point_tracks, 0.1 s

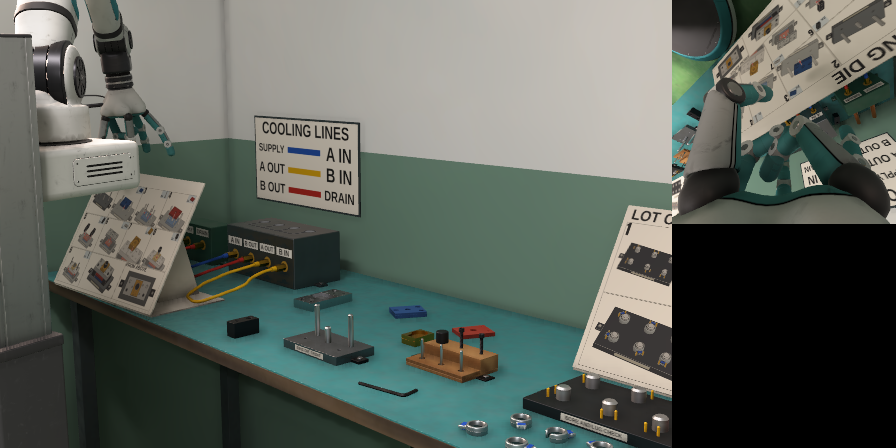R -462 -155 2107, 9 96 25, 75 -23 62, 127, tips 0 -35 147, -22 7 85, 53 73 147, -53 73 147, 14 6 110. Base. Camera 531, -1 -98 -18
0: (121.1, 100.4, 2.076)
1: (99.5, 160.0, 2.061)
2: (157.5, 147.7, 2.152)
3: (0.000, -0.035, 0.147)
4: (-0.022, 0.007, 0.085)
5: (0.053, 0.073, 0.147)
6: (-0.053, 0.073, 0.147)
7: (0.014, 0.006, 0.110)
base: (0.000, 0.000, 0.000)

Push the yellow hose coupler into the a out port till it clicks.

0: (99.2, 101.0, 2.046)
1: (74.1, 160.1, 2.023)
2: (133.9, 151.5, 2.119)
3: (0.000, -0.034, 0.146)
4: (-0.020, 0.007, 0.093)
7: (0.020, 0.007, 0.096)
